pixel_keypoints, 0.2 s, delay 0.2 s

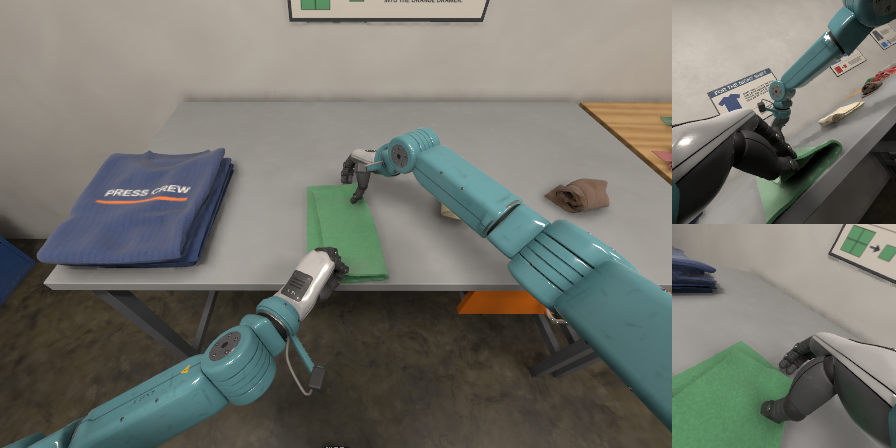R 35 -86 695, -32 63 70, -24 -77 59, 55, tips 15 12 124, 21 82 125, 4 82 125. L 8 82 510, 44 4 90, -25 97 8, 0, tips 15 -37 125, 21 -49 125, 3 -49 126. Base. Head 0 49. Camera 1306, 0 -66 -75

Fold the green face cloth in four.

R533387502518465499508430505t499499500i500500500m500500500 L450563515489567508492551509t506457476i497527484m502516490 B500500500
